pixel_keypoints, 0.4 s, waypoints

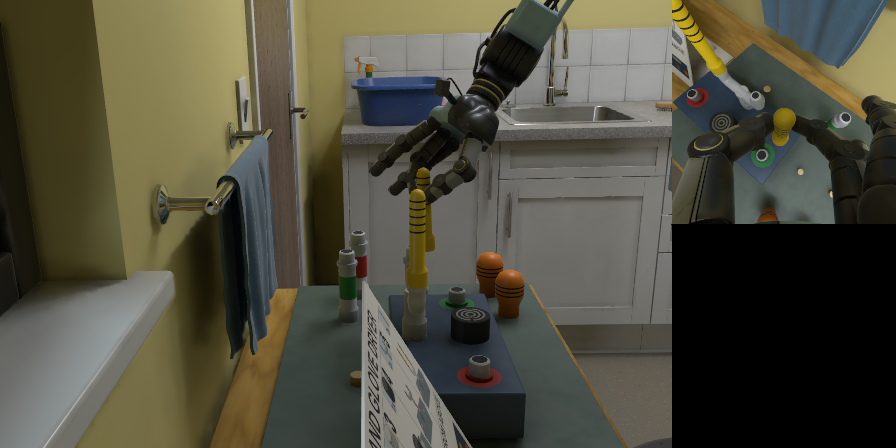R 147 -60 1178, -55 82 -16, -57 -23 79, 14, tips 0 -21 175, 30 97 175, 0 16 177, -30 99 175. Camera 577, -3 -96 -29

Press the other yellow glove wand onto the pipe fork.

R622325439584416442577413433t500526488i500498501m500459475r500500500
